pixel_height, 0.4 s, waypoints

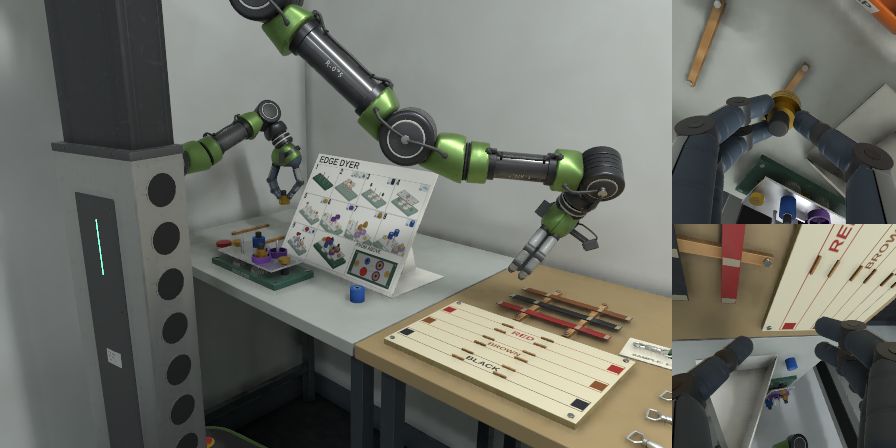R 364 385 1022, -56 83 3, -35 -21 -91, 51, tips 0 -35 145, 12 33 146, -12 33 147. L -156 364 1600, -8 100 3, 95 9 -30, 14, tips 0 15 144, 12 -17 147, -12 -15 146. Base. Camera 500, 0 28 96, 100 1 0

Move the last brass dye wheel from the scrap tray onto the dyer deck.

R520266115500500500501t500500500i500500500m500499500 L272204146500512500486t500491496i500510496m500506498 B500500500
